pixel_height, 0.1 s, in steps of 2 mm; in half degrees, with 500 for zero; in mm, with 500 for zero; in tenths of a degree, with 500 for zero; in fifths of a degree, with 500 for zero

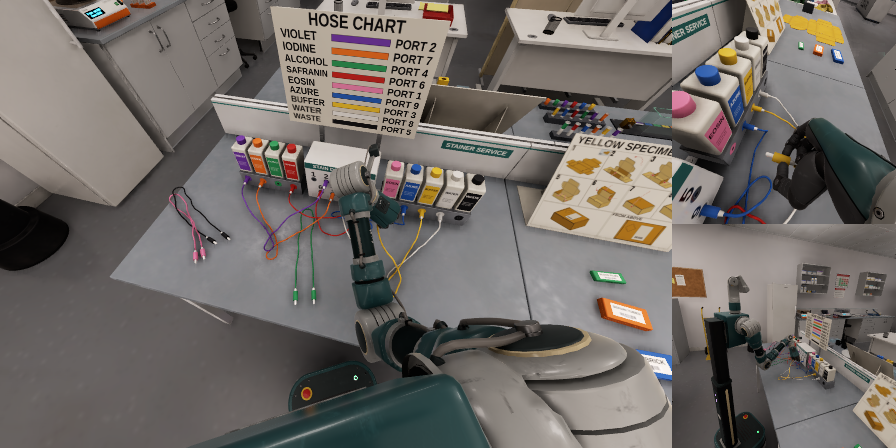R 131 577 425, -1 92 40, 91 17 -37, 2, tips 18 34 106, 19 57 108, 7 45 62, -10 43 56, -22 42 51. Base. Head -15 56. Camera 1515, 0 83 56, 100 0 0

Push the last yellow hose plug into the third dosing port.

R358205471509494505498t502514493i503487492m500500500r499500500l501499501
